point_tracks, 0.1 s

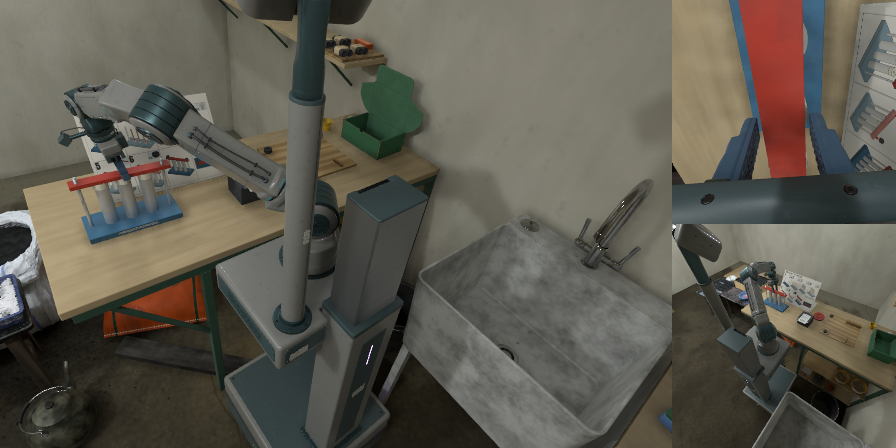R -619 -152 1130, 3 69 73, -59 -58 56, 42. Base. Camera 866, 11 -76 -65
0: (103.1, 135.8, 1.043)
1: (125.2, 176.2, 1.113)
2: (119.2, 165.6, 1.148)
base: (0.000, 0.000, 0.000)

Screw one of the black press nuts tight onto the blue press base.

0: (103.2, 130.6, 1.035)
1: (125.5, 171.5, 1.105)
2: (119.3, 161.0, 1.140)
